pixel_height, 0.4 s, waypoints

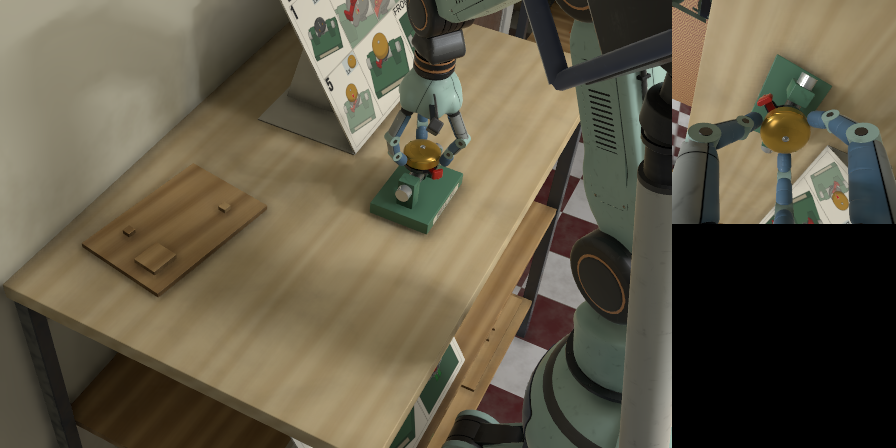R 165 929 1125, 0 100 1, -86 0 51, 57, tips 0 -36 147, 33 19 146, -30 18 146. Base. Camera 1031, 2 70 72, 100 -3 0

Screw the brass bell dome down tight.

R423147104500500500505t500497500i500500500m496502500 B500500500
